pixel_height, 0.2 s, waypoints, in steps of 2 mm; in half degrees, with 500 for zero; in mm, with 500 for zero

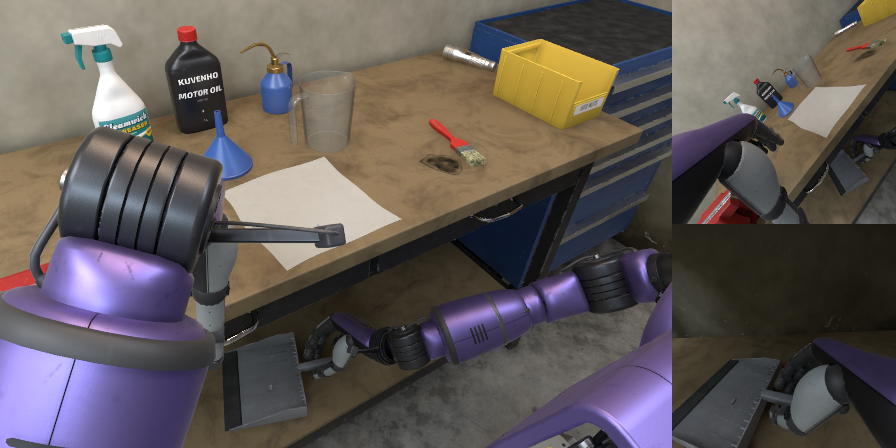R -38 1168 790, -57 81 -12, -22 -1 98, 34, tips 26 52 218, 41 112 219, 11 112 219, -17 72 113, -38 69 103. L -168 476 441, -10 99 11, 26 13 -96, 168, tips 26 19 216, 37 -182 218, 7 -183 219, -22 -184 213, -49 -181 180. Camera 1221, 1 64 77, 100 -1 0

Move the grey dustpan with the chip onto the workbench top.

R314362026500501499501t500500500i501501501m500500500r500499502l501499501 L203283373
